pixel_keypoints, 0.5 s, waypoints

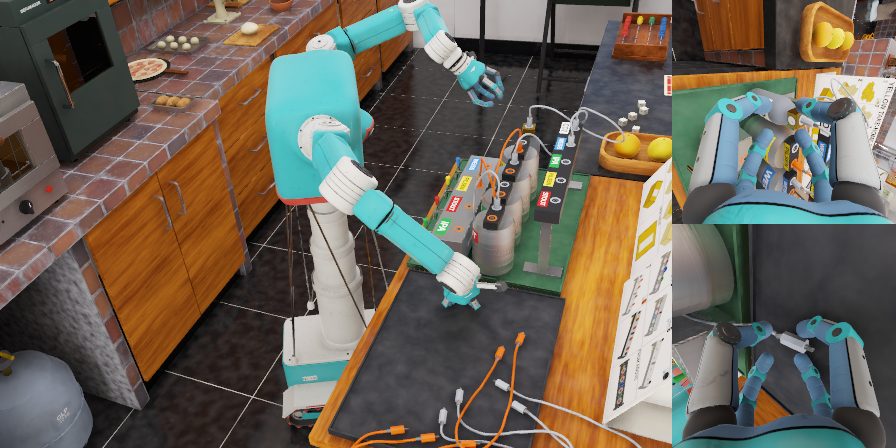R 298 161 1592, 22 27 94, -77 64 -1, 36, tips 0 -25 123, 25 0 123, 0 24 123, -25 0 123. L 453 -366 1931, 77 58 28, 60 -80 2, 36, tips 0 25 123, 25 0 123, 0 -25 123, -25 0 123. Base. Camera 1138, -11 -80 -59

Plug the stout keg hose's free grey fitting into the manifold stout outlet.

R622586502630594502620607502t500513500i488500500m500488500r512500500 L627267500664294500650321500t500500500i499500500m500500500r500500500 B500500500
